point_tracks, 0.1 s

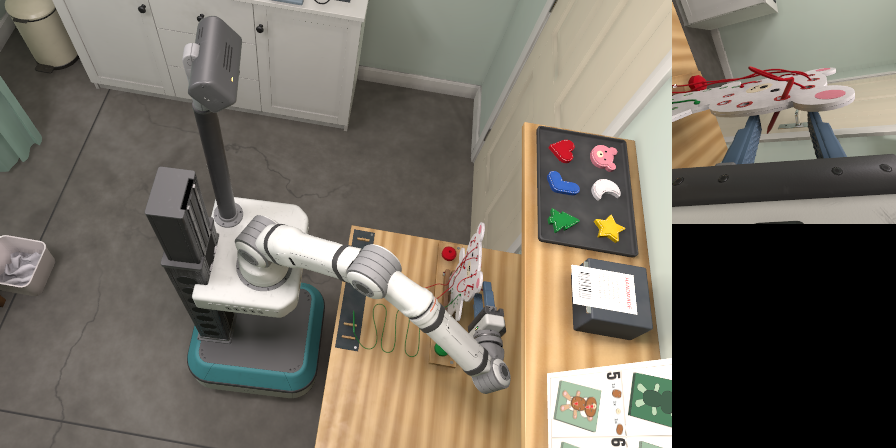R 374 174 1408, 8 -79 61, 19 -59 -78, 48. Base. Camera 1615, 7 -46 -89
0: (485.8, 334.0, 1.334)
1: (476.2, 297.8, 1.434)
2: (486.9, 284.5, 1.381)
base: (0.000, 0.000, 0.000)

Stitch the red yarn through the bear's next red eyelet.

0: (485.1, 330.4, 1.339)
1: (475.6, 294.6, 1.440)
2: (486.2, 281.2, 1.386)
